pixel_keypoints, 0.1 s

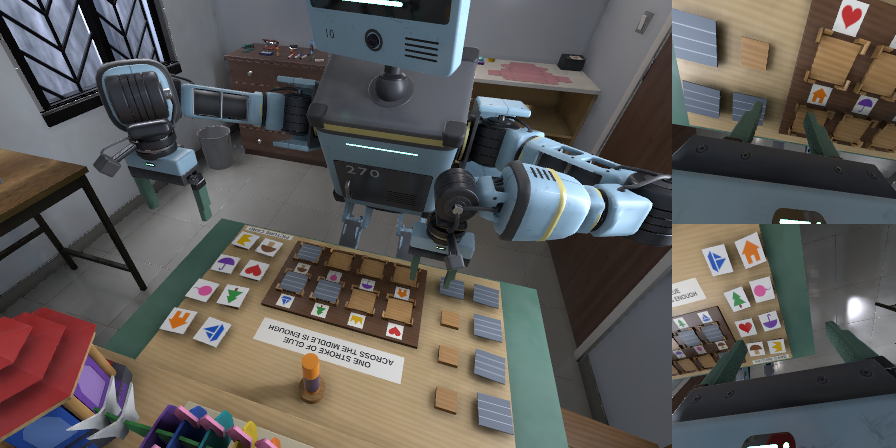R -303 -32 632, -2 77 64, -95 -20 22, 110. L 196 112 684, -2 77 64, -95 -21 22, 58. Base. Camera 1434, 2 -77 -64

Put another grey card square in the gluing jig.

R322389500372484500315465500 L627514505593570505631584505 B500500500
